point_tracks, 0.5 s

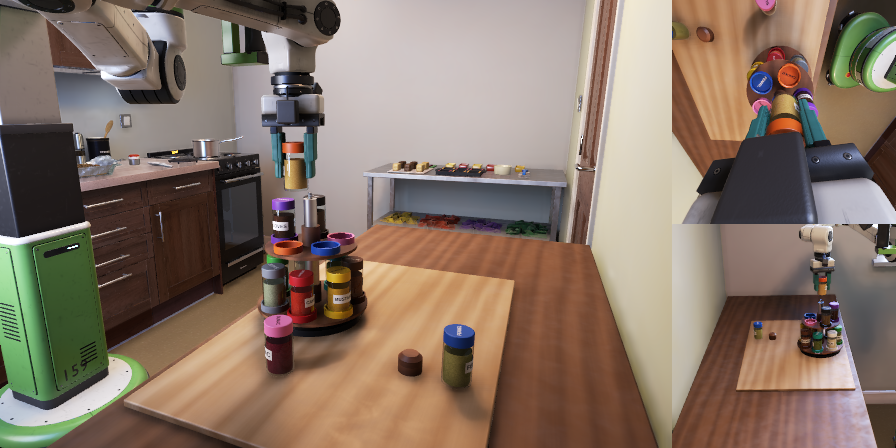R -69 -91 763, 1 97 24, -99 -3 16, 42. Base. Camera 386, -1 -97 -24
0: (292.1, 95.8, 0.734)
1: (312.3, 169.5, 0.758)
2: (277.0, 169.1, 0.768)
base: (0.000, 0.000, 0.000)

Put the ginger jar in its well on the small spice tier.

0: (284.2, 142.0, 0.743)
1: (301.8, 213.3, 0.768)
2: (271.7, 212.4, 0.777)
